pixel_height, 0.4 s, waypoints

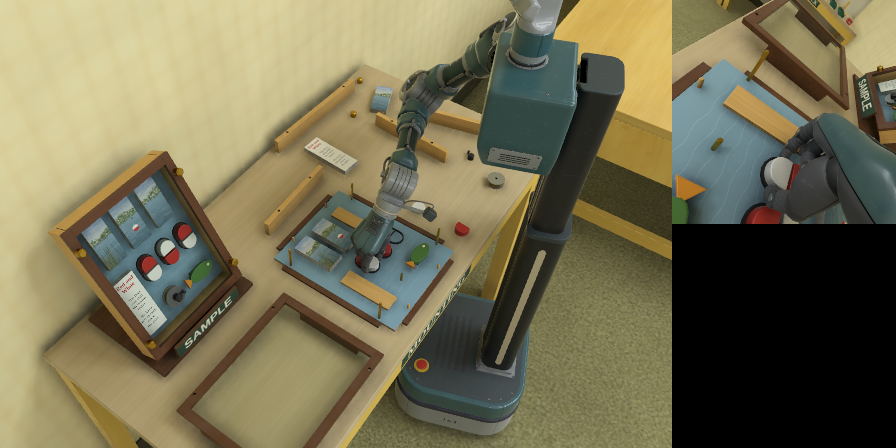R 90 1301 945, -2 100 0, -62 -2 -79, 21, tips 17 22 124, 15 72 125, 6 45 63, -10 43 56, -22 42 51. Base. Camera 1326, 0 77 63, 100 0 0

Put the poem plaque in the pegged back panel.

R370244072500500500525t499482500i500518500m500498509r500499504l500498505 B500500500
